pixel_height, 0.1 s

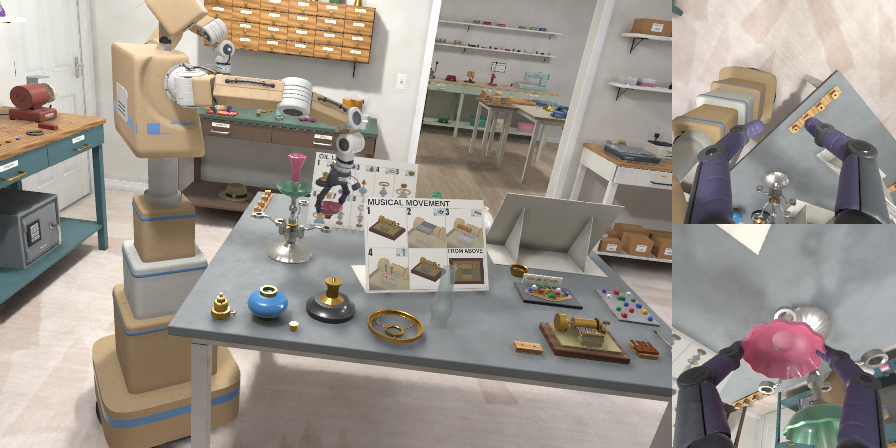R 37 564 1604, -18 96 19, -72 0 -70, 77, tips 0 -50 146, 0 44 147. L -426 375 2121, -1 100 1, 74 0 68, 45, tips 0 31 146, 0 -30 147. Base. Camera 766, 4 36 93, 99 -10 0

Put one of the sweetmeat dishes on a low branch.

R328208194500500501486t500508500i500489499 L221108392500500500501t500500500i500500500 B500500500
